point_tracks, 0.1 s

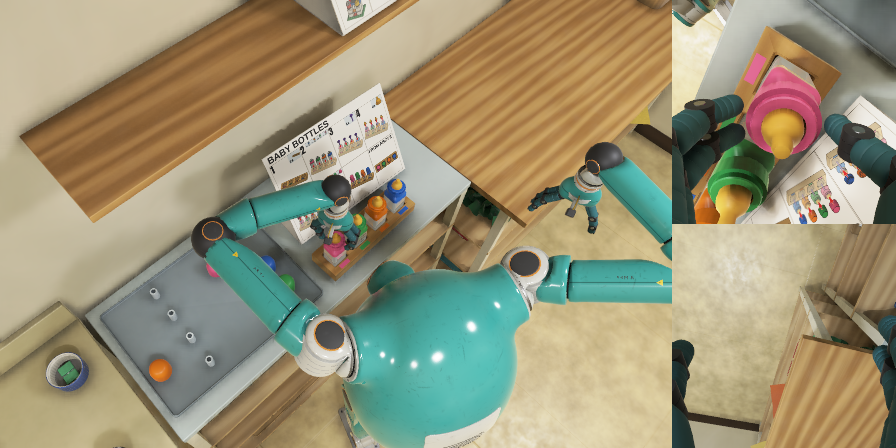R 555 -20 1368, -1 49 87, -88 -42 23, 126, tips 0 -75 146, 12 74 147, -12 74 147. L -2 40 1493, -1 50 86, -95 -27 15, 57, tips 0 38 145, 12 -36 147, -12 -36 147. Base. Camera 1453, 2 -49 -87
0: (581.0, 188.2, 1.264)
1: (590.8, 227.6, 1.352)
2: (533.1, 202.5, 1.385)
3: (0.000, -0.075, 0.146)
4: (0.012, 0.074, 0.147)
5: (-0.012, 0.074, 0.147)
10: (334.6, 214.7, 1.389)
11: (320.8, 234.0, 1.499)
12: (348.2, 241.8, 1.487)
13: (0.000, 0.038, 0.145)
14: (0.012, -0.036, 0.147)
15: (-0.012, -0.036, 0.147)
base: (0.000, 0.000, 0.000)

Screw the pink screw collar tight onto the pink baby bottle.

0: (581.1, 188.2, 1.264)
1: (590.9, 227.6, 1.352)
2: (533.1, 202.4, 1.385)
10: (334.5, 214.8, 1.389)
11: (321.9, 236.6, 1.495)
12: (347.0, 239.2, 1.491)
13: (0.000, 0.034, 0.145)
14: (0.012, -0.032, 0.147)
15: (-0.012, -0.032, 0.147)
